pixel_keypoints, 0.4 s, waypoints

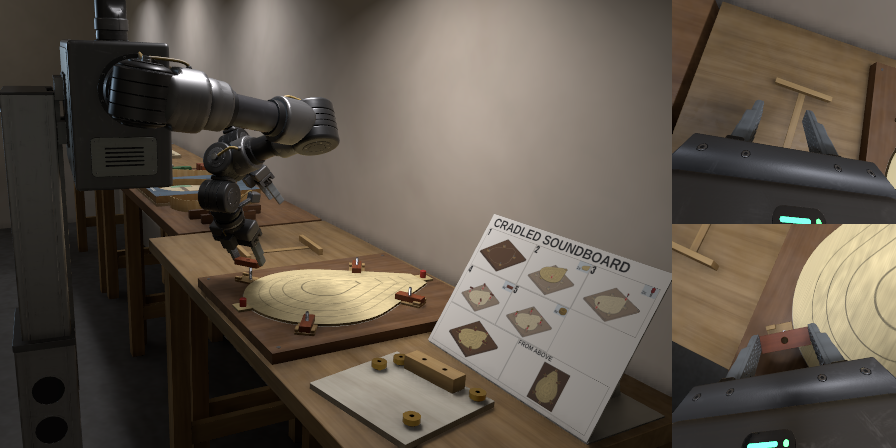R -215 82 1629, 22 70 68, 89 14 -43, 65. L -184 -80 1995, 49 71 51, 52 23 -82, 56. Base. Camera 593, 4 -97 -26

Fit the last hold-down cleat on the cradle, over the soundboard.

R399498507402545505427553508 L416414500 B500500500
